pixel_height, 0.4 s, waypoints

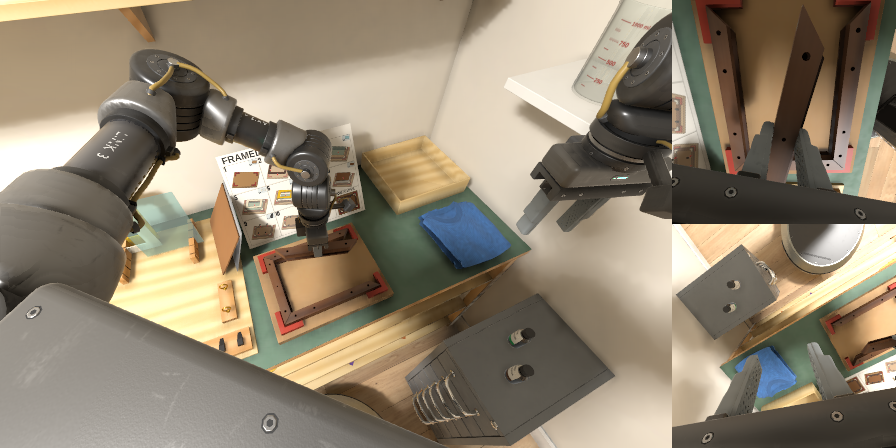R 296 308 243, 0 100 0, -100 0 -8, 50. L -49 615 403, 0 100 0, 16 0 -99, 24. Base. Head 20 52. Camera 770, 0 79 62, 100 0 0

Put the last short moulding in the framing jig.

R547222462 L338246121501571500477 B500500500 E500500
